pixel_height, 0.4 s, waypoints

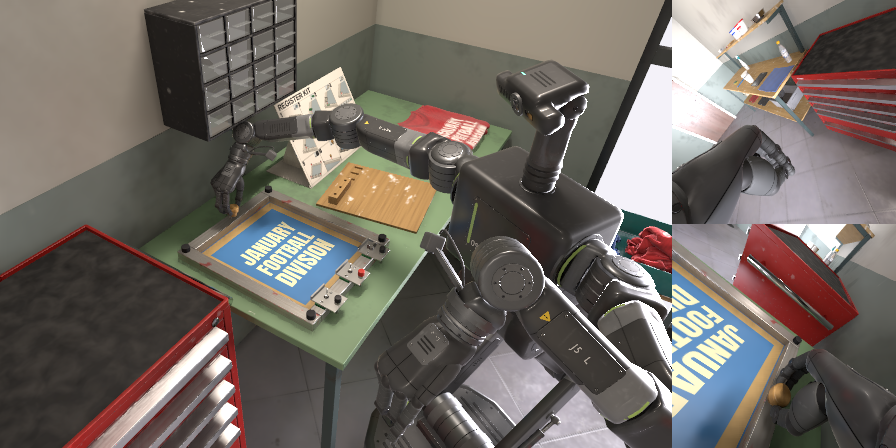R -264 902 1217, 0 100 0, -54 0 -84, 26, tips 14 25 124, 24 67 125, 6 66 125, -10 43 56, -22 41 51. L 108 574 373, 0 100 0, 87 0 49, 0, tips 13 -49 121, 21 -45 123, 5 -50 125, -12 -51 122, -28 -88 110. Base. Camera 975, 3 61 79, 100 -5 0

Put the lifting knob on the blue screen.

R228206070500500500485t501510498i499495499m500495499r500499501l500500500 L398400401500500500501t508467477i498518490m500512494r500500500l500501501 B500500500
